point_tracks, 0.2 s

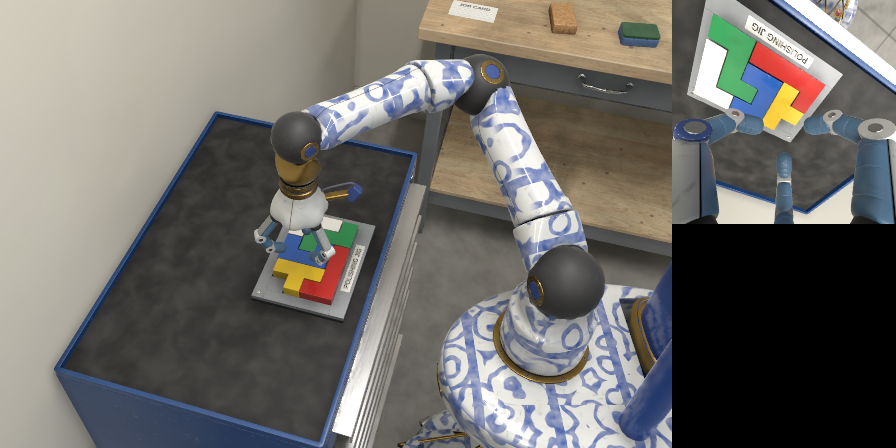R -60 39 1218, -1 65 76, -28 73 -62, 48, tips 0 -33 132, 28 16 133, -28 16 133. Base. Camera 1053, 1 -66 -75
0: (298.0, 198.4, 1.126)
1: (306.0, 231.3, 1.239)
2: (293.3, 261.5, 1.196)
3: (0.000, -0.033, 0.132)
4: (0.028, 0.016, 0.133)
5: (-0.028, 0.016, 0.133)
base: (0.000, 0.000, 0.000)

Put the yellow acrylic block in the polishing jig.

0: (314.2, 179.8, 1.084)
1: (321.3, 215.4, 1.197)
2: (308.7, 246.5, 1.154)
4: (0.028, 0.016, 0.132)
5: (-0.028, 0.016, 0.132)
